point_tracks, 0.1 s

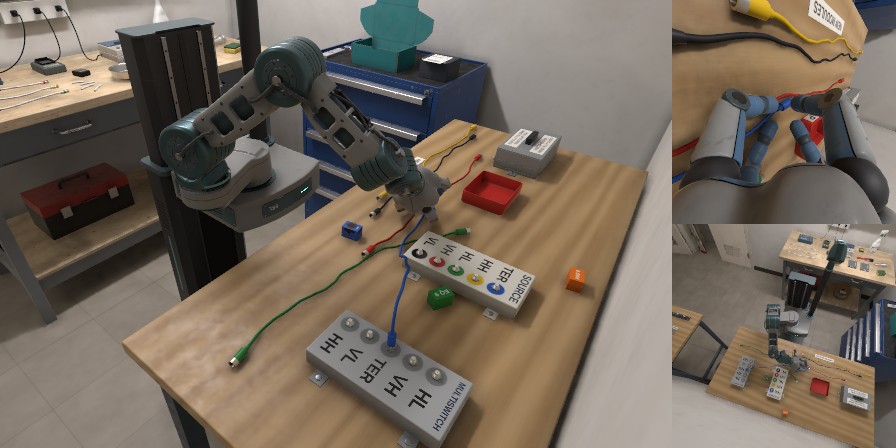R 221 -61 1042, 39 15 91, 85 -43 -29, 30, tips 0 -24 156, 25 0 157, 0 25 157, -26 0 157. Base. Camera 583, 2 -81 -58
0: (414.4, 187.1, 0.932)
1: (415.7, 202.6, 1.049)
2: (434.3, 193.5, 1.034)
3: (0.000, -0.024, 0.156)
4: (0.025, 0.000, 0.157)
5: (0.000, 0.025, 0.157)
6: (-0.026, 0.000, 0.157)
base: (0.000, 0.000, 0.000)

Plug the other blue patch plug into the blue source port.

0: (418.1, 183.0, 0.950)
1: (418.4, 199.0, 1.067)
2: (437.8, 189.4, 1.051)
3: (0.000, -0.026, 0.158)
6: (-0.025, 0.000, 0.157)
